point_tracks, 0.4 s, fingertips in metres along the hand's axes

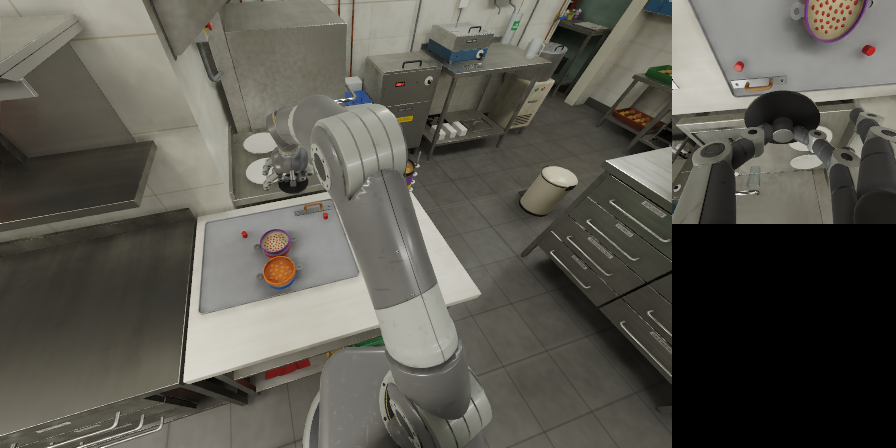R -156 -165 913, -11 30 95, -99 7 -13, 22, tips 0 -25 175, 30 94 176, 0 20 178, -30 94 176. Base. Camera 1689, 0 -64 -77
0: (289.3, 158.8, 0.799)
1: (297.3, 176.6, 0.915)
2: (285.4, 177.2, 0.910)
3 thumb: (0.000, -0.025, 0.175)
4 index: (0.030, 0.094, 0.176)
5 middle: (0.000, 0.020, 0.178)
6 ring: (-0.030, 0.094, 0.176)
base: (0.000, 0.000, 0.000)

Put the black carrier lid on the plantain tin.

0: (316.1, 145.1, 0.783)
1: (321.0, 165.4, 0.898)
2: (313.2, 165.0, 0.897)
3 thumb: (0.000, 0.002, 0.162)
4 index: (0.030, 0.095, 0.176)
5 middle: (0.000, -0.022, 0.154)
